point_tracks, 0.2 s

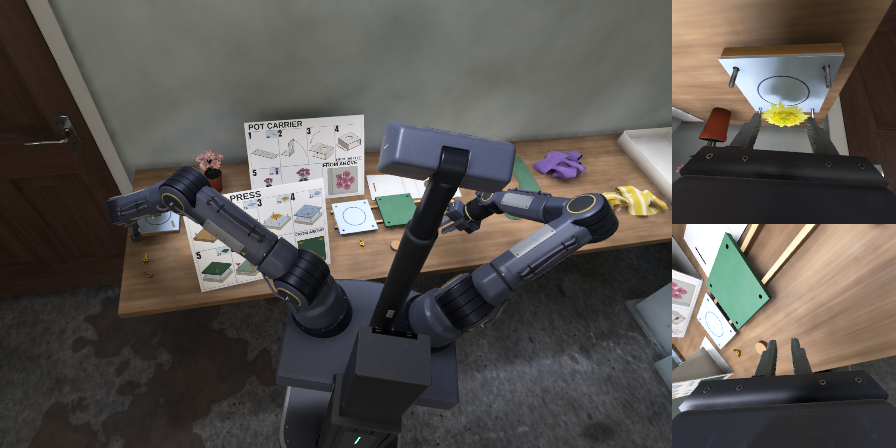R 361 13 1389, -53 38 76, 77 58 25, 20. L -610 -57 1352, -8 -8 99, -100 -3 -8, 64. Base. Camera 1172, 9 -60 -79
0: (468.3, 212.8, 1.298)
1: (436.7, 223.4, 1.384)
2: (445.0, 230.2, 1.394)
10: (136.3, 207.4, 1.233)
11: (137.9, 205.3, 1.349)
12: (164.1, 206.2, 1.356)
base: (0.000, 0.000, 0.000)

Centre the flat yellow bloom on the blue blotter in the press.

0: (468.4, 212.9, 1.298)
1: (436.7, 223.4, 1.384)
2: (445.0, 230.2, 1.394)
10: (138.5, 208.6, 1.245)
11: (140.1, 206.4, 1.361)
12: (165.7, 207.3, 1.367)
